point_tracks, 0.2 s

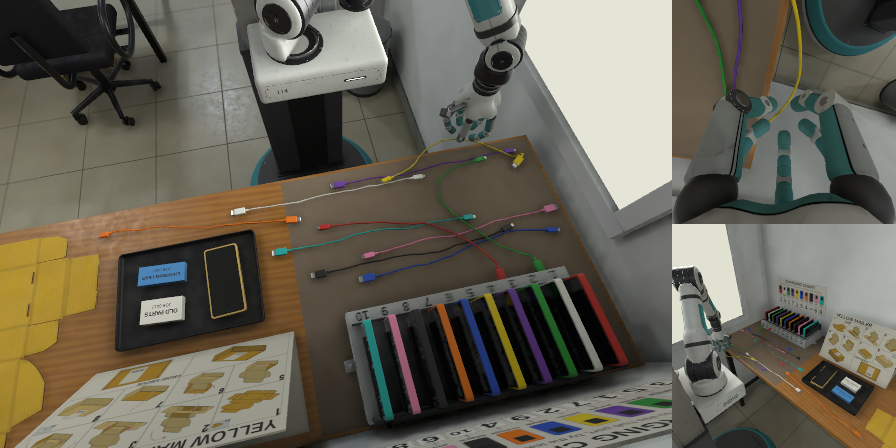R 338 -249 903, 2 39 92, 44 -83 34, 38, tips 0 -27 147, 26 -8 147, 16 22 147, -16 22 146, -26 -8 146. Base. Camera 1599, -2 -39 -92
0: (479.4, 95.5, 0.793)
1: (459.3, 137.0, 0.893)
2: (466.1, 120.9, 0.913)
3: (0.000, -0.027, 0.147)
4: (0.026, -0.008, 0.147)
5: (0.016, 0.022, 0.147)
6: (-0.016, 0.022, 0.146)
7: (-0.026, -0.008, 0.146)
base: (0.000, 0.000, 0.000)

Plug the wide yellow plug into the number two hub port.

0: (465.9, 97.1, 0.806)
1: (448.1, 136.8, 0.907)
2: (454.1, 123.0, 0.925)
3: (0.000, -0.023, 0.147)
4: (0.022, -0.006, 0.147)
5: (0.013, 0.018, 0.147)
6: (-0.013, 0.018, 0.147)
7: (-0.022, -0.007, 0.146)
